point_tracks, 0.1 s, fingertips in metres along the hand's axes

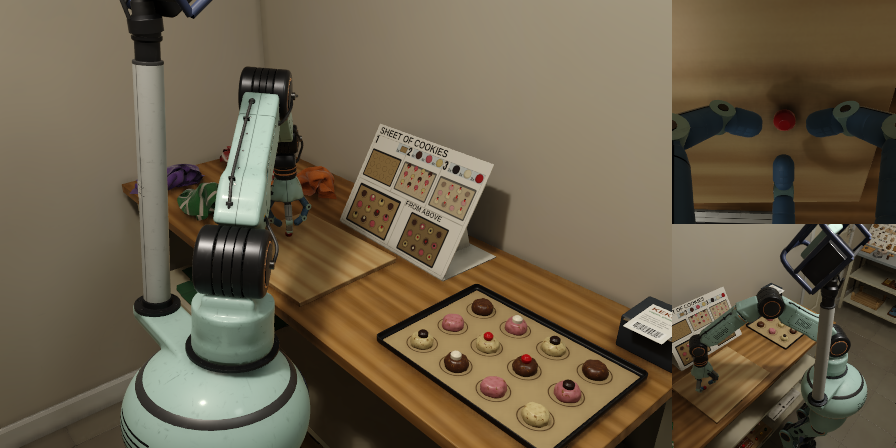R -129 9 1700, 2 90 43, -13 -43 89, 38, tips 0 -27 132, 24 13 132, -24 13 132. Base. Camera 797, -2 -90 -44
0: (285.1, 185.4, 1.648)
1: (288.3, 230.9, 1.674)
2: (286.9, 221.7, 1.725)
3 thumb: (0.000, -0.027, 0.132)
4 index: (0.024, 0.013, 0.132)
5 middle: (-0.024, 0.013, 0.132)
base: (0.000, 0.000, 0.000)

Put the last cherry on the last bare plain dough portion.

0: (285.3, 187.0, 1.649)
1: (288.5, 232.3, 1.676)
2: (287.0, 223.3, 1.726)
3 thumb: (0.000, -0.024, 0.132)
4 index: (0.022, 0.013, 0.132)
5 middle: (-0.022, 0.012, 0.132)
